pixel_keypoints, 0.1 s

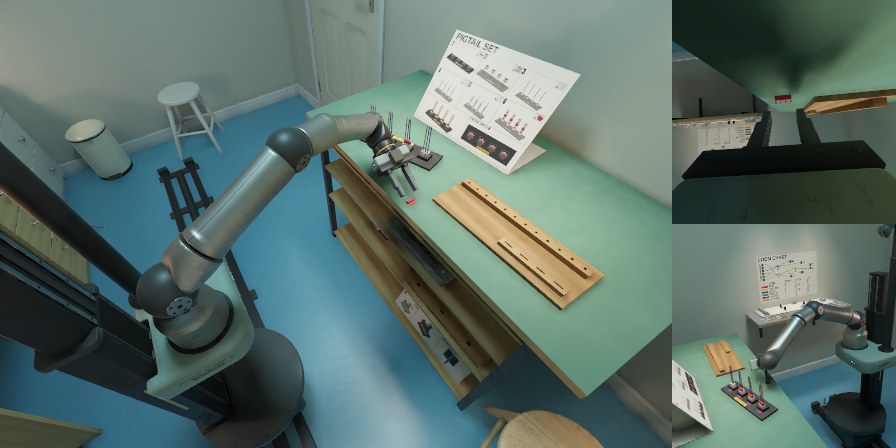R 208 -100 918, 46 88 -12, 87 -42 25, 35. Base. Camera 697, -8 -63 -77

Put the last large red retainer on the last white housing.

R553403507565461507580450507 B500500500
